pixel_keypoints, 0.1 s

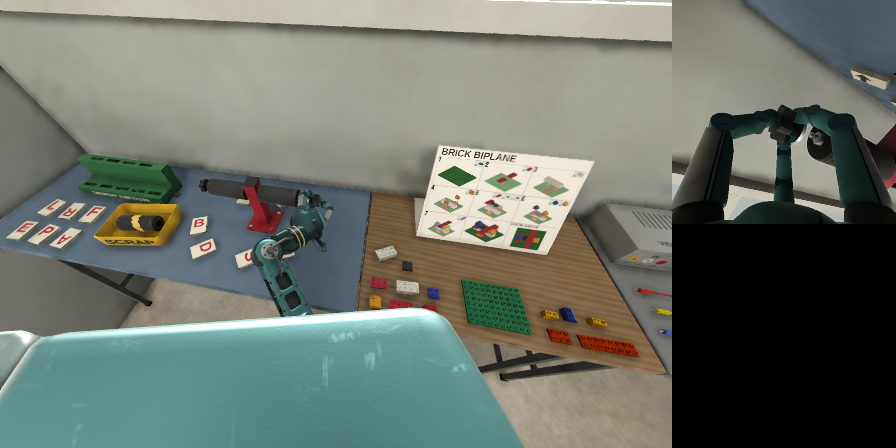R -64 -72 698, 12 -64 76, -99 -9 8, 18, tips 0 -16 149, 16 9 150, -15 9 150. Base. Head 86 52. Camera 653, 0 -62 -79

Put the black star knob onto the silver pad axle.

R467500502479464504471463502t500527483i473477477m527477477 B500500500 E500500
